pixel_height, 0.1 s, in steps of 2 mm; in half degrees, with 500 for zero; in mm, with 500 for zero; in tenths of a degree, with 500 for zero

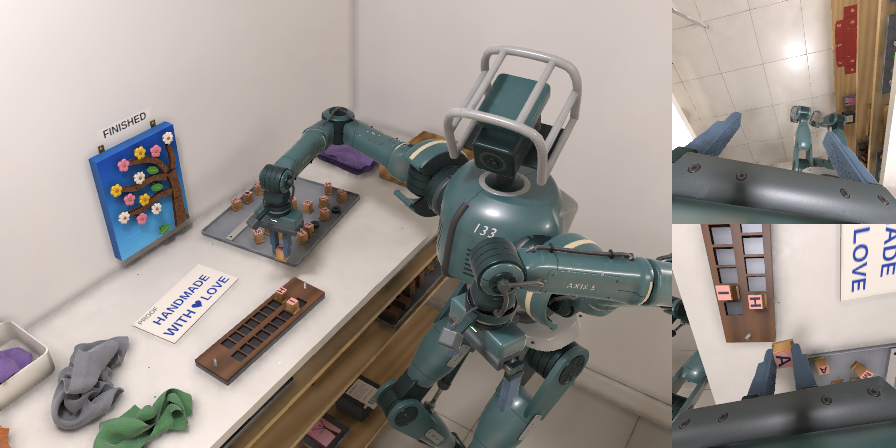R -150 1014 1289, 0 100 1, -91 0 42, 21. L 201 763 664, 0 100 0, -48 0 88, 110. Base. Camera 1927, -1 59 81, 100 1 0

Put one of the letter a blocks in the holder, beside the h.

R275267454499518500492 L478373582500500500500 B500500500
